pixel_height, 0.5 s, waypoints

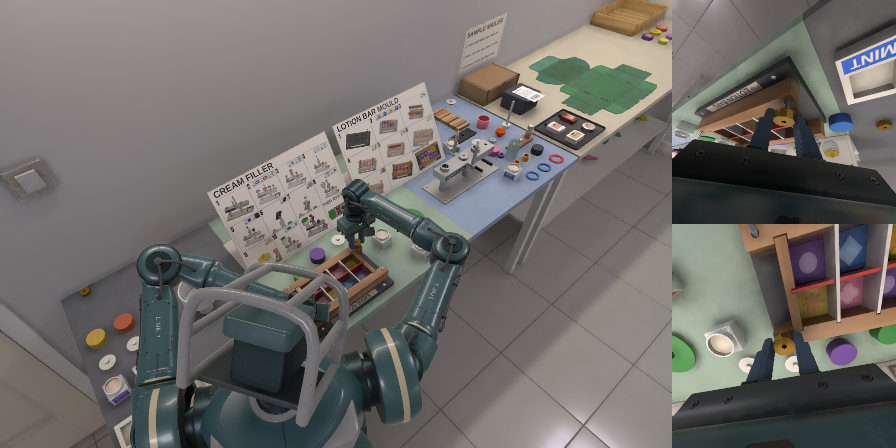R 18 978 824, 0 100 0, -79 0 -61, 28. L -109 969 575, 6 88 48, -99 0 12, 28. Base. Camera 1056, -3 73 68, 100 5 0

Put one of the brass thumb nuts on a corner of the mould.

R356242075500500500491 L311312085498500500491
